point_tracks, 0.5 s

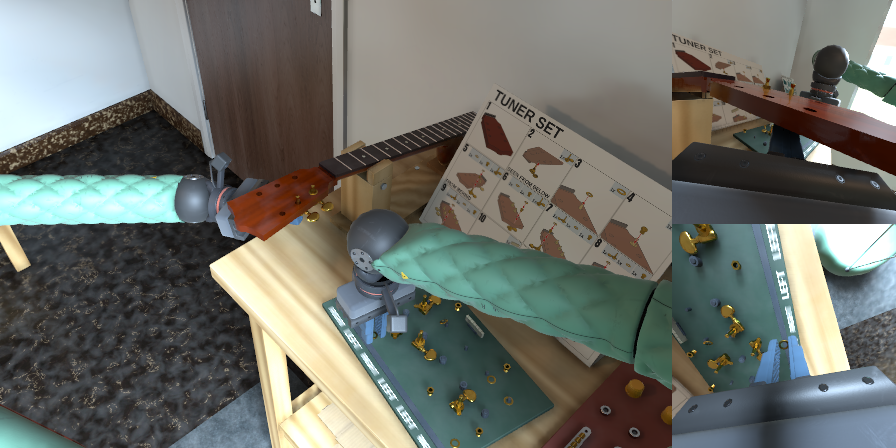R 59 170 997, 0 70 71, -87 35 -34, 14. L -71 -12 1063, 90 16 -41, -41 65 -64, 0. Base. Camera 1719, -1 -70 -71
0: (375.8, 282.3, 0.912)
1: (381.7, 326.4, 1.003)
2: (363.5, 335.1, 0.992)
10: (233.3, 204.9, 1.111)
11: (290.1, 219.5, 1.056)
12: (295.4, 211.8, 1.069)
base: (0.000, 0.000, 0.000)

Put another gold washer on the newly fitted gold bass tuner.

0: (331.7, 183.8, 0.900)
1: (341.3, 237.7, 0.991)
2: (323.5, 245.0, 0.980)
10: (233.7, 204.7, 1.110)
11: (290.3, 218.5, 1.054)
12: (295.6, 210.8, 1.066)
base: (0.000, 0.000, -0.001)
